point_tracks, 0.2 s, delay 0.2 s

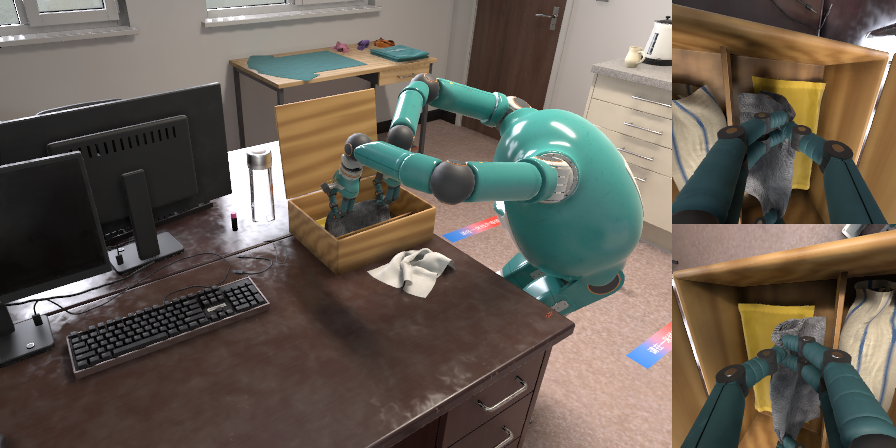R 137 -75 1530, -15 65 75, 53 69 -49, 0, tips 0 -5 145, 12 6 147, -12 4 146. L -1 -34 1452, -25 68 69, -52 -70 49, 0, tips 0 5 145, 12 -4 146, -12 -5 147. Base. Camera 810, 1 -86 -51
0: (389.7, 169.0, 1.440)
1: (378.7, 195.8, 1.535)
2: (382.5, 200.3, 1.525)
3: (0.000, -0.005, 0.145)
4: (0.012, 0.006, 0.147)
5: (-0.012, 0.004, 0.146)
10: (345.9, 179.8, 1.370)
11: (332.7, 208.5, 1.457)
12: (336.3, 213.3, 1.447)
13: (0.000, 0.005, 0.145)
14: (0.012, -0.004, 0.146)
15: (-0.012, -0.005, 0.147)
base: (0.000, 0.000, 0.000)

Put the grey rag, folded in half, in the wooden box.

0: (385.2, 172.9, 1.463)
1: (373.1, 197.0, 1.561)
2: (376.7, 201.7, 1.552)
3: (0.000, 0.014, 0.135)
4: (0.012, -0.009, 0.140)
5: (-0.012, -0.009, 0.140)
10: (342.0, 184.1, 1.393)
11: (327.9, 209.6, 1.484)
12: (331.3, 214.7, 1.476)
13: (0.000, -0.012, 0.136)
14: (0.012, 0.009, 0.140)
15: (-0.012, 0.009, 0.140)
